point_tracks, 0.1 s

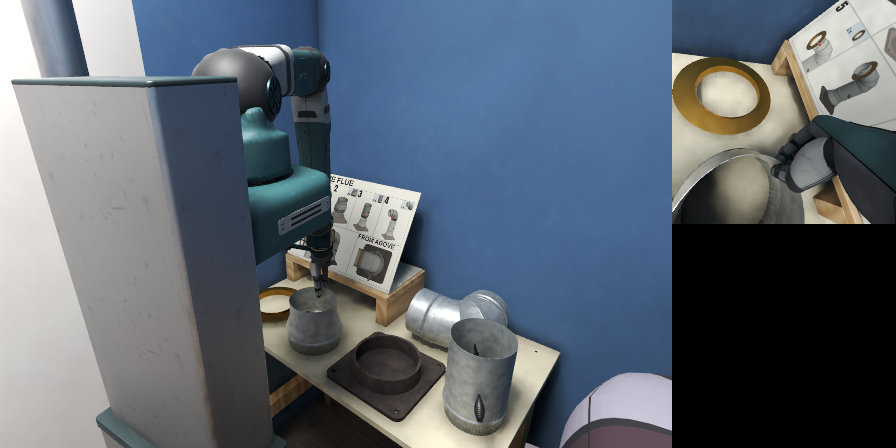R -47 195 1120, -1 100 4, 14 -3 99, 0, tips 16 41 122, 20 53 124, 4 53 123. Base. Camera 707, -2 -93 -37
0: (318.7, 249.7, 1.115)
1: (317.7, 292.6, 1.110)
2: (318.9, 291.1, 1.129)
3: (0.016, 0.041, 0.122)
4: (0.020, 0.053, 0.124)
5: (0.004, 0.053, 0.123)
base: (0.000, 0.000, 0.000)

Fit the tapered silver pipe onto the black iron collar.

0: (318.4, 248.3, 1.114)
1: (317.2, 291.3, 1.108)
2: (318.5, 289.9, 1.127)
3: (0.020, 0.072, 0.105)
4: (0.020, 0.032, 0.112)
5: (0.005, 0.045, 0.119)
